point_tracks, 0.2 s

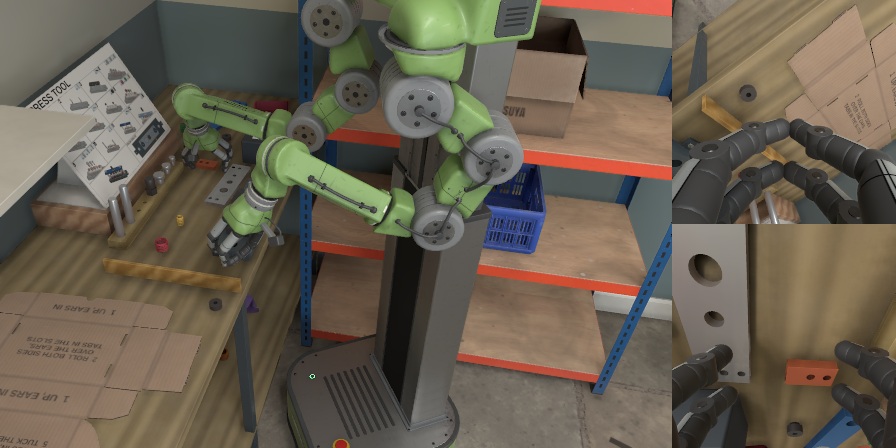R -356 -175 1714, 2 50 86, -99 -10 8, 76, tips 18 -46 146, 18 46 147, -18 46 146, -18 -46 147. L -219 59 1201, -50 68 53, -62 15 -77, 0, tips 18 10 146, 18 -3 146, -18 -6 146, -18 7 146. Base. Camera 985, 3 -79 -62
0: (199.8, 134.1, 1.611)
1: (225.4, 162.4, 1.711)
2: (192.3, 159.2, 1.718)
3: (0.018, -0.046, 0.146)
4: (0.018, 0.046, 0.147)
5: (-0.018, 0.046, 0.146)
6: (-0.018, -0.046, 0.147)
10: (250.4, 210.8, 1.137)
11: (220.4, 253.7, 1.193)
12: (228.1, 251.9, 1.208)
13: (0.018, 0.010, 0.146)
14: (0.018, -0.003, 0.146)
15: (-0.018, -0.006, 0.146)
16: (-0.018, 0.007, 0.146)
base: (0.000, 0.000, 0.000)

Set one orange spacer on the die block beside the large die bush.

0: (198.7, 126.2, 1.650)
1: (223.7, 156.5, 1.745)
2: (192.1, 152.1, 1.757)
5: (-0.018, 0.045, 0.146)
10: (250.4, 210.8, 1.137)
11: (220.4, 253.7, 1.193)
12: (228.0, 251.8, 1.209)
13: (0.018, 0.008, 0.146)
14: (0.018, 0.001, 0.145)
15: (-0.018, -0.003, 0.145)
16: (-0.018, 0.004, 0.145)
